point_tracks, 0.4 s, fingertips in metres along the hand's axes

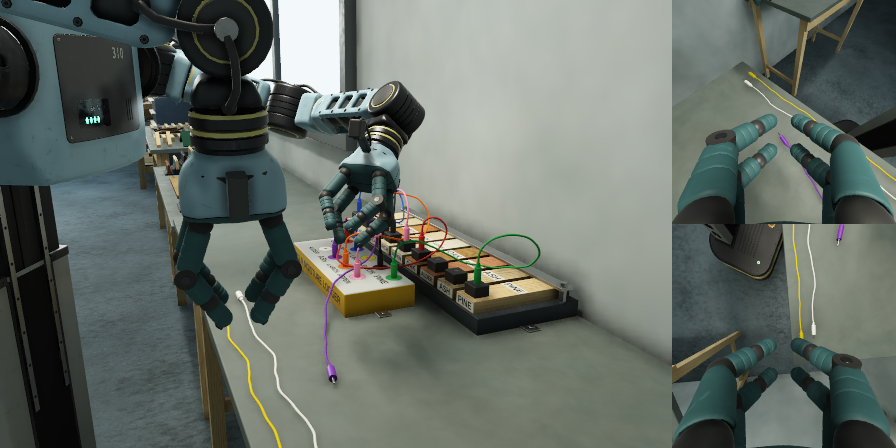R -84 65 486, -1 94 35, 97 -8 24, 14, tips 19 -15 131, 19 15 131, -19 15 132, -19 -15 131. L 15 7 773, -36 83 -44, -87 -12 48, 14, tips 19 15 131, 19 -15 131, -19 -15 131, -19 15 131. Base. Camera 419, -2 -96 -27
0: (230.3, 162.4, 0.444)
1: (217.8, 300.5, 0.482)
2: (257.6, 296.1, 0.490)
3 thumb: (0.019, -0.015, 0.131)
4 index: (0.019, 0.015, 0.131)
5 middle: (-0.019, 0.015, 0.132)
6 ring: (-0.019, -0.015, 0.131)
10: (374.2, 160.1, 0.826)
11: (334.9, 226.8, 0.781)
12: (356.5, 229.9, 0.765)
13 thumb: (0.019, 0.015, 0.131)
14 index: (0.019, -0.015, 0.131)
15 middle: (-0.019, -0.015, 0.131)
16 ring: (-0.019, 0.015, 0.131)
base: (0.000, 0.000, 0.000)

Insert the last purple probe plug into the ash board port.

0: (230.5, 162.6, 0.444)
1: (217.8, 300.7, 0.482)
2: (257.8, 296.2, 0.490)
3 thumb: (0.019, -0.015, 0.132)
5 middle: (-0.019, 0.016, 0.132)
6 ring: (-0.019, -0.016, 0.131)
10: (336.8, 216.2, 0.861)
11: (318.0, 272.0, 0.772)
12: (342.5, 272.4, 0.769)
13 thumb: (0.019, 0.015, 0.132)
